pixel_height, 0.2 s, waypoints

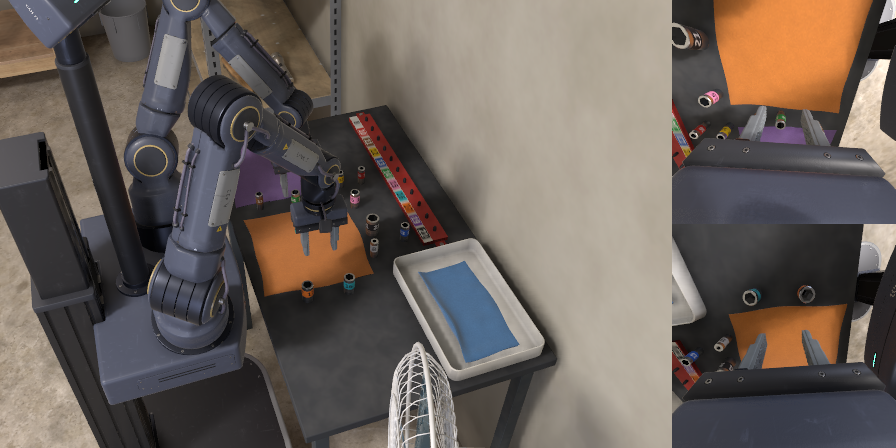R -37 1120 1061, 0 100 -1, -96 0 -26, 50. L -91 1122 1249, 0 100 0, -96 0 -27, 50. Base. Camera 1225, 0 70 71, 100 0 0

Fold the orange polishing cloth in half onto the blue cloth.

R317253078500500500500 L295195076500500500500 B500500500
